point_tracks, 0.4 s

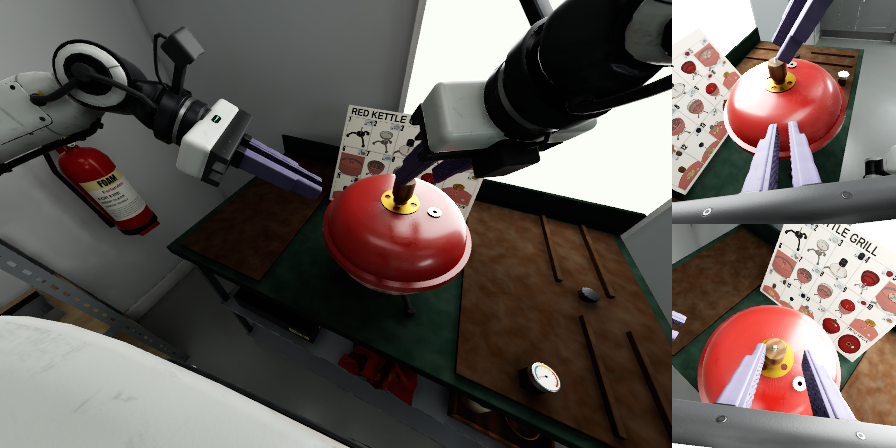R 127 -73 334, -8 11 99, 99 -11 10, 48. L -39 -60 359, 82 37 44, 4 72 -70, 13. Base. Camera 501, 0 -70 -72
0: (477.7, 132.6, 0.216)
1: (398.4, 176.0, 0.331)
2: (441.7, 172.0, 0.338)
10: (235.0, 146.6, 0.307)
11: (310.6, 192.0, 0.347)
12: (311.2, 179.6, 0.371)
base: (0.000, 0.000, 0.000)

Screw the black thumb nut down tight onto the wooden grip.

0: (570.7, 139.8, 0.214)
1: (459.5, 191.3, 0.326)
2: (500.6, 184.6, 0.335)
10: (235.2, 146.6, 0.307)
11: (310.7, 192.0, 0.348)
12: (311.3, 179.6, 0.371)
